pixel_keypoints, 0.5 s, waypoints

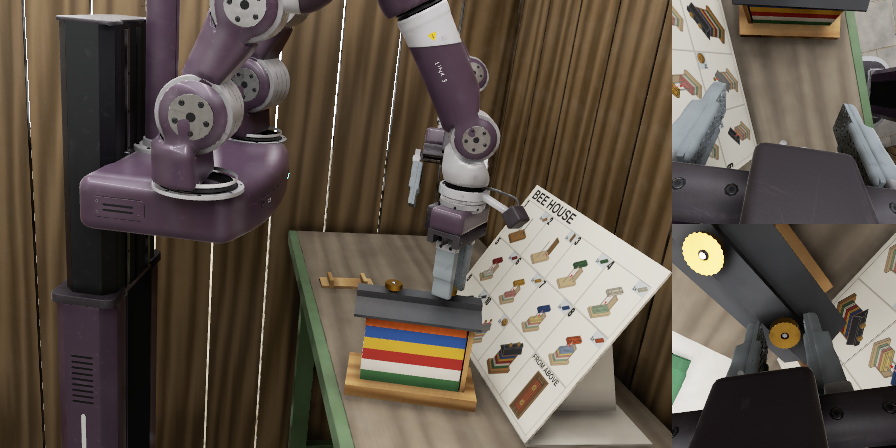R 166 89 998, -9 94 32, 58 -21 79, 33. L 180 -34 1141, -19 97 -16, -96 -16 21, 94. Base. Camera 555, 9 -95 -31

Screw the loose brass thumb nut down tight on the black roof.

R624473499610599496613578503 L617367500572461501642476500 B500500500
